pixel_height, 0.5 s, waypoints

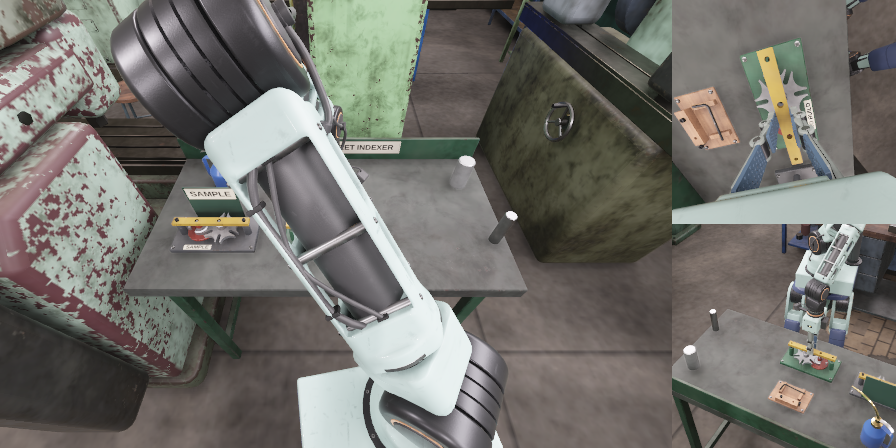R -27 582 478, 0 100 1, 1 1 -100, 21. Base. Camera 678, 0 78 62, 100 0 0

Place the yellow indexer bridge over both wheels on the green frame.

R325219093500501500489
